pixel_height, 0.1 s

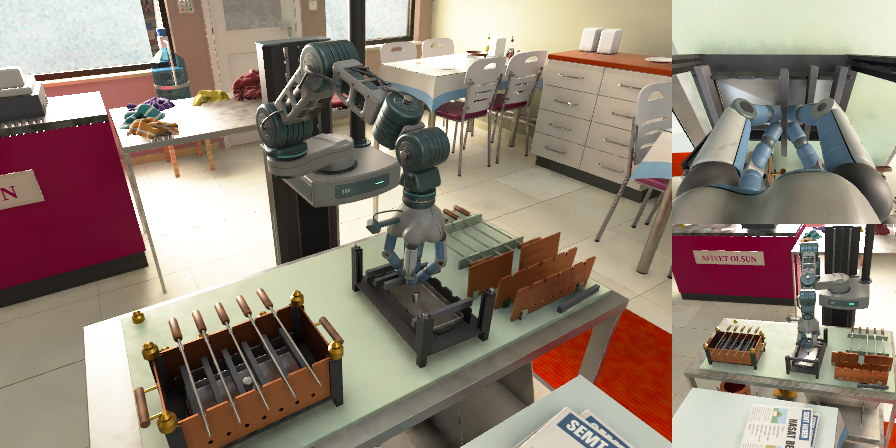R 139 522 726, -1 100 0, 33 0 95, 13, tips 0 -16 156, 17 0 157, 0 17 156, -16 0 157. Base. Camera 623, -2 49 87, 100 3 0

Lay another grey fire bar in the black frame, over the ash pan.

R412277089500500500487t500511494i480500489m500481489r518500490 B500500500
